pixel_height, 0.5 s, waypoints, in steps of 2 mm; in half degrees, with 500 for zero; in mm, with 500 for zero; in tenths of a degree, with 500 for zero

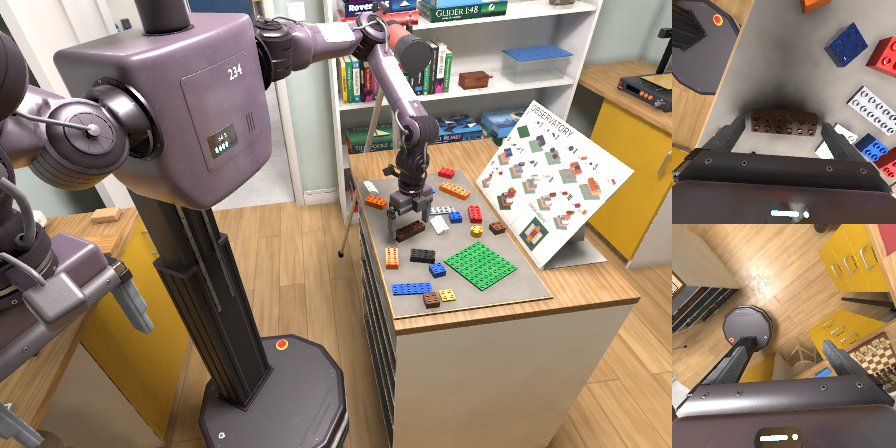R -252 309 195, 0 100 0, -44 0 -90, 110. L 156 698 857, 0 100 0, 85 0 53, 110. Base. Camera 1557, -5 62 78, 100 8 0

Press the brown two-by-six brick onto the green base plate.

R088370624 L408228424500500500471 B500500500
